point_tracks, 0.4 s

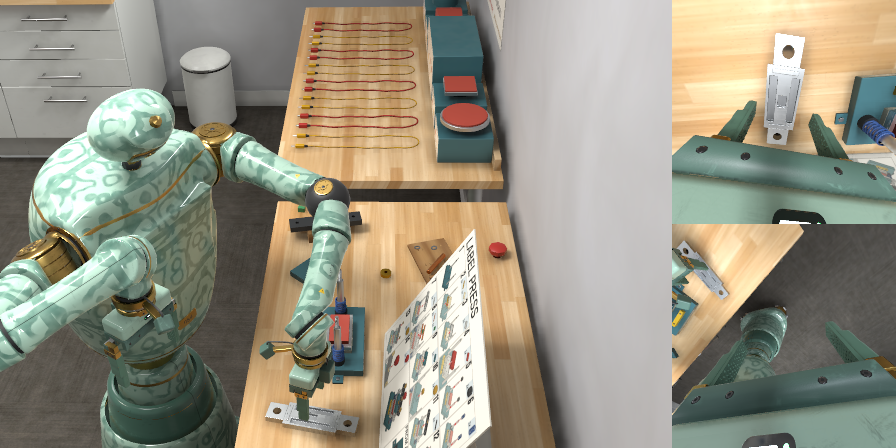R -316 223 1374, 3 79 61, -55 52 -65, 110. L -49 352 1645, 0 78 62, 33 -59 74, 74. Base. Camera 2147, -3 -79 -61
0: (135.1, 303.1, 1.301)
1: (173.8, 331.8, 1.417)
2: (119.9, 380.3, 1.332)
10: (309.3, 357.0, 1.570)
11: (318.7, 380.4, 1.679)
12: (302.0, 415.3, 1.610)
base: (0.000, 0.000, 0.000)

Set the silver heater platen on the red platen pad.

0: (135.0, 303.0, 1.301)
1: (173.8, 331.7, 1.417)
2: (119.9, 380.1, 1.332)
10: (307.3, 360.5, 1.576)
11: (316.5, 384.3, 1.684)
12: (304.0, 419.8, 1.612)
